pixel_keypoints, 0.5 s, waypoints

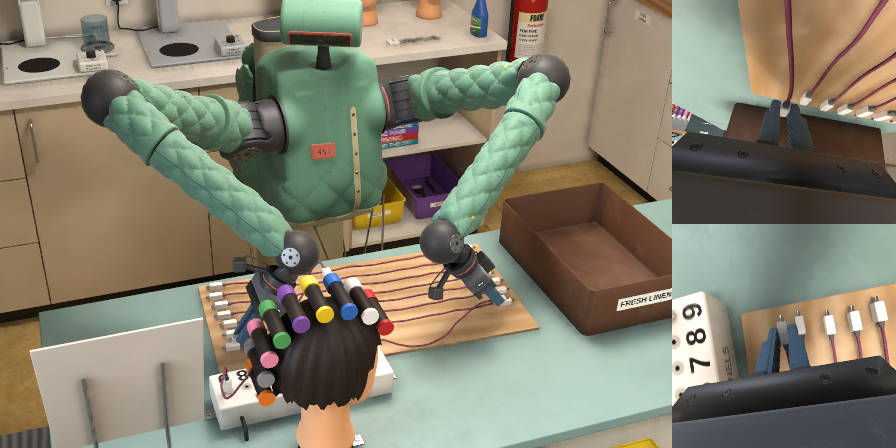R -189 221 1850, -54 79 28, -30 -49 82, 12. L 339 154 1957, 61 57 55, -27 -50 82, 12. Base. Camera 1210, 0 -85 -52

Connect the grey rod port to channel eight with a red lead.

R417498520399583512393577505 L569547466591603465596610469 B500500501
